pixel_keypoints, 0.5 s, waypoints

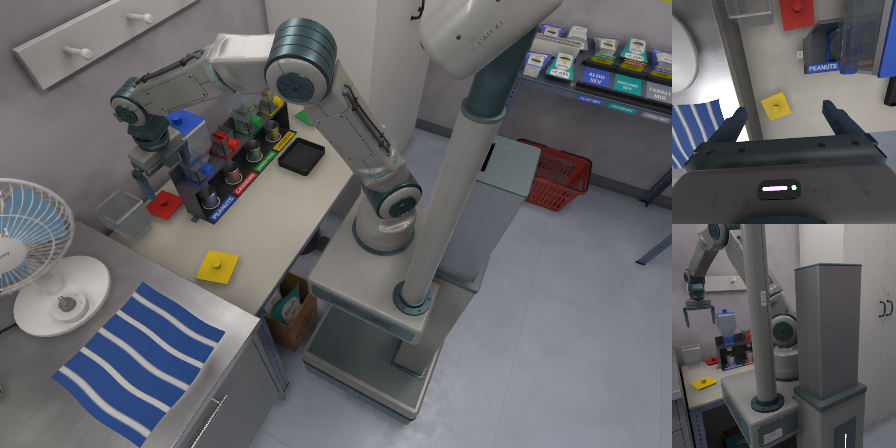R -397 -109 889, -10 54 83, 49 -71 52, 110. Base. Camera 940, 0 -60 -80

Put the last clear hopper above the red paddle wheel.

R271408623268480612307430608 B500500500
